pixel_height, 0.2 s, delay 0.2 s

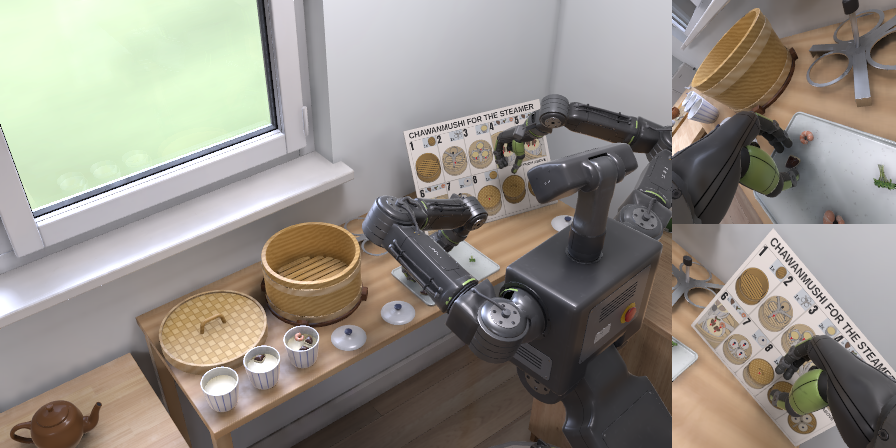R 403 1071 1658, 0 100 -1, -63 1 78, 21, tips 16 29 125, 23 65 125, 6 65 125, -10 40 66, -22 39 59. L 158 1234 1421, 0 100 0, 100 0 3, 31, tips 15 -24 124, 24 -69 126, 7 -70 125, -10 -40 66, -22 -39 59. Base. Camera 1263, -3 60 80, 100 5 0

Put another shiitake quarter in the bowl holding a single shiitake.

R508165192500500500501t500500500i500500500m500500500r500500500l500500500 L423275026500500500499t500501500i500500500r500500501l500500501 B500500500
